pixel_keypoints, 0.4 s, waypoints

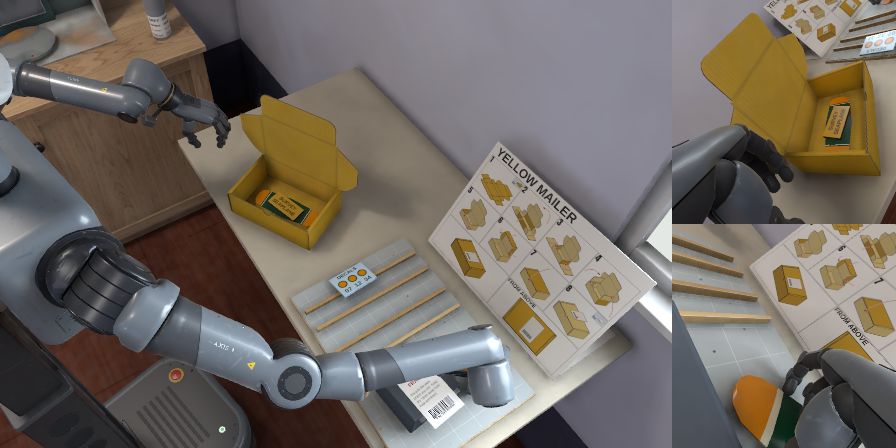R 295 305 1207, 0 59 81, 42 -73 54, 33, tips 17 12 110, 27 80 110, 6 44 75, -13 40 66. L -309 -199 1400, 1 58 81, -99 14 -9, 36, tips 16 -20 123, 26 -73 124, 6 -73 124, -15 -73 121. Base. Camera 2019, 0 -59 -81

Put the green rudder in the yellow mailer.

R651681501636728505642705498t500503502i499495501m500500498r500500497 L363320500t500500500i500500500m500500500r500500500 B500500500
